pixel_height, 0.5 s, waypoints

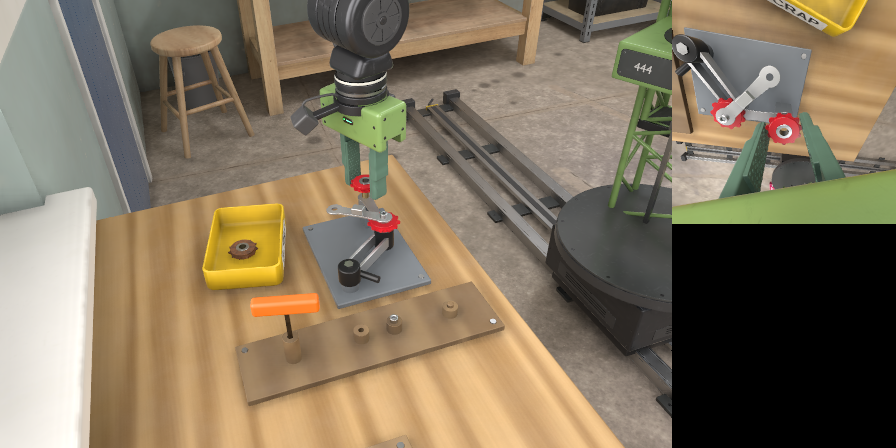R 11 450 671, 0 100 0, -65 0 76, 40. Camera 517, -4 60 80, 100 7 0

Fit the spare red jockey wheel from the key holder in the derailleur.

R365192058500500500491
